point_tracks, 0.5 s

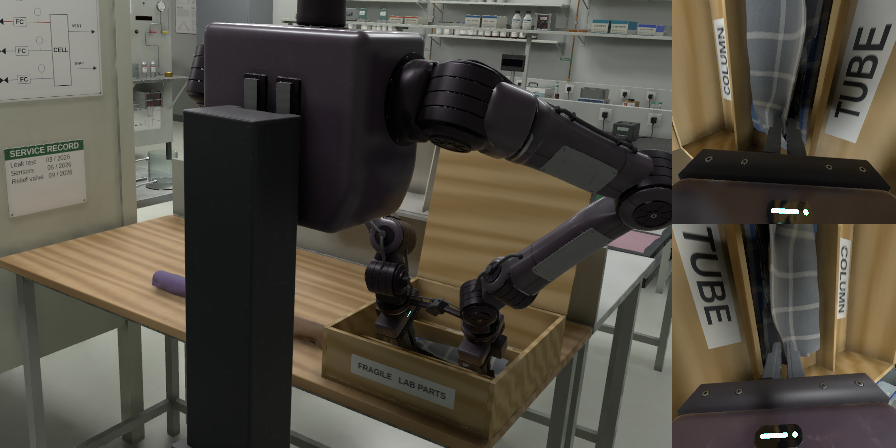R 287 280 1398, 18 69 70, 51 -68 53, 7. L 152 248 1490, 27 71 65, -51 68 -53, 7. Base. Camera 1544, 4 -96 -28
0: (480.0, 330.8, 1.314)
1: (479.4, 372.0, 1.391)
2: (485.1, 361.1, 1.405)
10: (395.6, 305.5, 1.412)
11: (404.9, 347.1, 1.483)
12: (410.9, 337.1, 1.497)
base: (0.000, 0.000, 0.000)

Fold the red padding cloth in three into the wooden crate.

0: (479.2, 325.9, 1.305)
1: (477.4, 369.8, 1.380)
2: (485.2, 354.9, 1.399)
10: (394.5, 301.2, 1.404)
11: (402.7, 345.2, 1.472)
12: (411.0, 331.6, 1.492)
